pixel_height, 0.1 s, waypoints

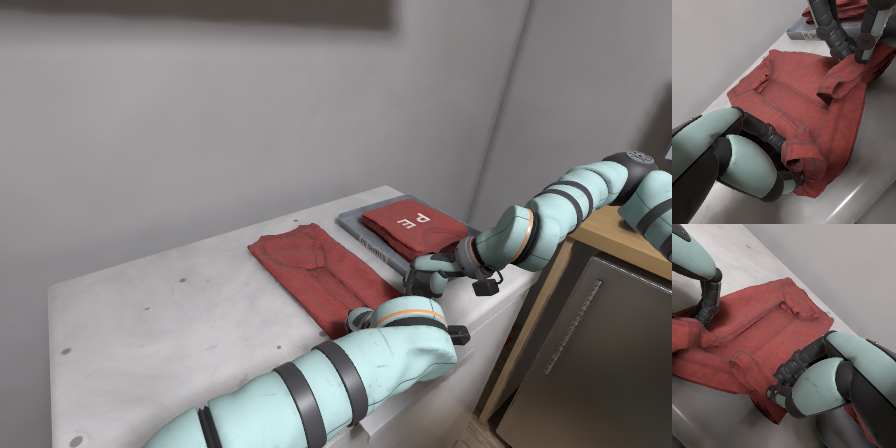R 158 400 418, -14 99 -7, -70 -5 71, 0, tips 15 37 102, 17 50 106, 5 48 105. L 68 432 343, 9 99 15, 48 9 -87, 10, tips 14 -30 103, 18 -51 104, 4 -53 105. Base. Camera 447, 2 51 86, 100 -5 0

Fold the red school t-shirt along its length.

R416301046t503528482i499474487m499488493 L366350010500500500490t501487495i499508497m500503498 B499499500
